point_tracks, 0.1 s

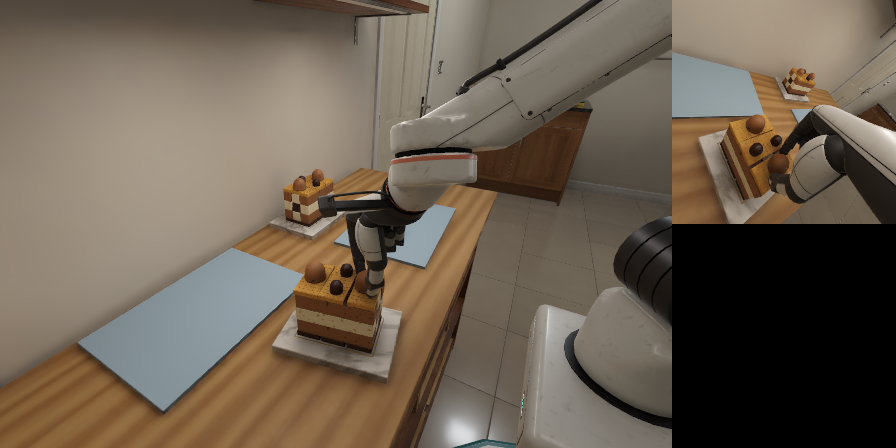R 53 91 583, 1 88 48, -23 -47 85, 22, tips 21 35 177, 22 94 178, 9 63 94, -14 59 84, -30 57 76. Base. Camera 509, -1 -88 -47
0: (367.3, 214.3, 0.525)
1: (368.5, 282.0, 0.565)
2: (361.1, 267.6, 0.601)
3: (0.021, 0.035, 0.177)
4: (0.022, 0.094, 0.178)
5: (0.009, 0.063, 0.094)
6: (-0.014, 0.059, 0.084)
7: (-0.030, 0.057, 0.076)
base: (0.000, 0.000, 0.000)

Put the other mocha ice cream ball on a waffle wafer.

0: (367.6, 210.0, 0.522)
1: (369.9, 280.6, 0.556)
2: (360.3, 262.2, 0.603)
3: (0.021, 0.025, 0.177)
4: (0.022, 0.106, 0.178)
5: (0.009, 0.062, 0.099)
6: (-0.014, 0.058, 0.088)
7: (-0.030, 0.056, 0.079)
